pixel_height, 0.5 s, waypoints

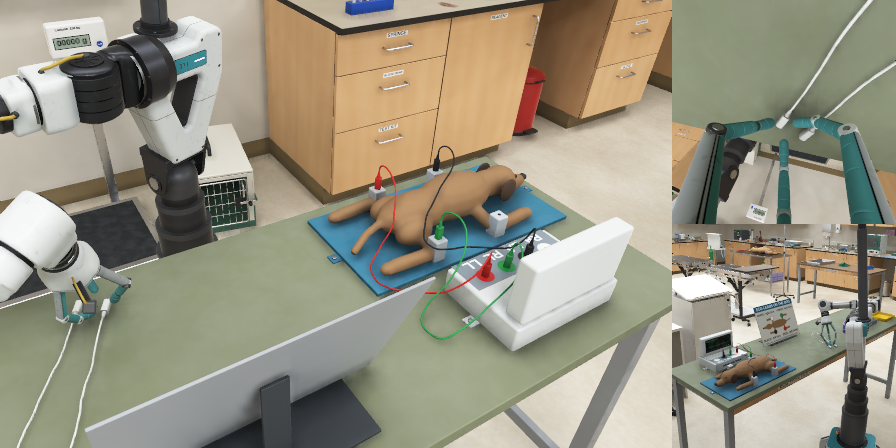R -391 698 720, -6 88 47, -99 -1 -12, 32, tips 0 -22 200, 19 11 199, -20 11 200. Base. Camera 728, 2 59 81, 100 -3 0

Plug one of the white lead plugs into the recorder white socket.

R100307009500500500499t500503500i499500500m503499500 B500499500
